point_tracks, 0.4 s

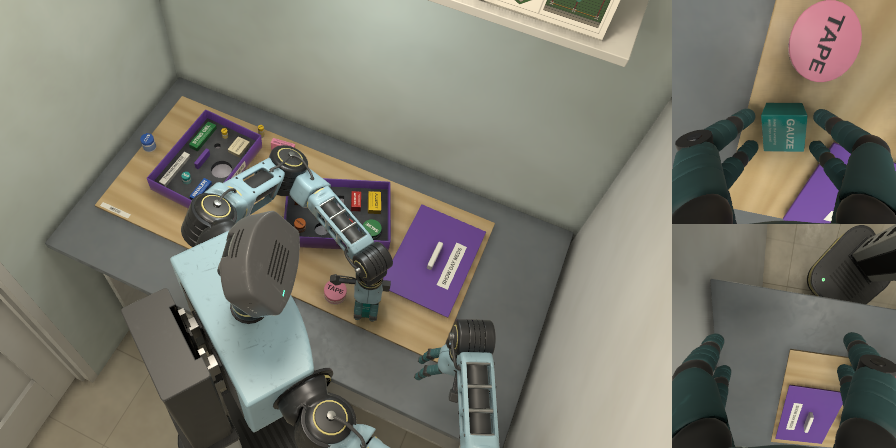R 242 319 1399, -4 51 86, -96 -25 11, 112, tips 19 -66 131, 19 66 131, -19 66 131, -19 -66 131. L 74 195 1642, -3 51 86, 11 -85 51, 55, tips 19 36 131, 19 -36 131, -19 -35 132, -19 35 132. Base. Camera 1555, 3 -51 -86
0: (461.5, 355.5, 1.296)
1: (481.1, 383.8, 1.392)
2: (419.6, 366.5, 1.406)
3: (0.019, -0.066, 0.131)
4: (0.019, 0.066, 0.131)
5: (-0.019, 0.066, 0.131)
6: (-0.019, -0.066, 0.131)
10: (368.5, 280.7, 1.539)
11: (366.4, 288.3, 1.662)
12: (363.8, 316.2, 1.623)
13: (0.019, 0.036, 0.131)
14: (0.019, -0.036, 0.131)
15: (-0.019, -0.035, 0.132)
16: (-0.019, 0.035, 0.132)
base: (0.000, 0.000, 0.000)

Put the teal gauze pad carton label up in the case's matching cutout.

0: (461.5, 355.5, 1.296)
1: (481.1, 383.8, 1.392)
2: (419.6, 366.6, 1.406)
10: (368.4, 280.9, 1.540)
11: (366.1, 290.3, 1.659)
12: (363.8, 314.5, 1.626)
13: (0.019, 0.031, 0.131)
14: (0.019, -0.031, 0.131)
15: (-0.019, -0.030, 0.132)
16: (-0.019, 0.030, 0.132)
